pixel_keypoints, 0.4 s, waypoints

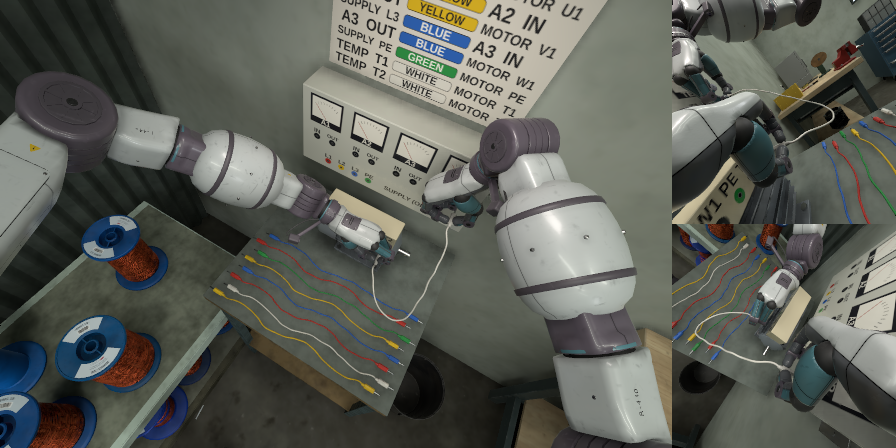R 257 -6 723, 36 57 74, -79 -23 56, 0, tips 25 44 133, 27 70 135, 9 55 78. L 111 93 832, 48 61 63, -77 -5 64, 0, tips 24 -45 133, 27 -71 135, 9 -55 79. Base. Camera 879, 8 -53 -85

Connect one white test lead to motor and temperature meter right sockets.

R609434510621489506609486511t501504498i501496498m500500501 L525504513541546511547547511t501495498i501504498m500500500 B500500500
